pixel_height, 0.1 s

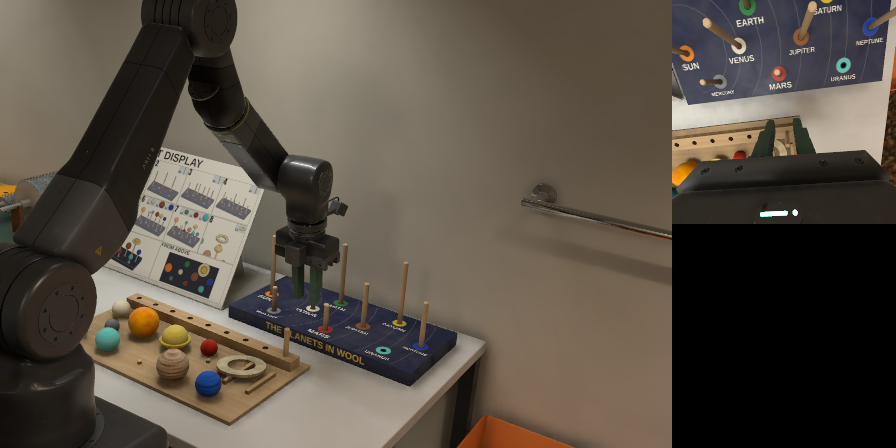R -9 600 1294, 5 100 8, 82 0 -57, 25. Base. Camera 731, 2 34 94, 100 -7 0

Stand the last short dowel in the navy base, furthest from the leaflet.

R293301130500498501500 B500500500
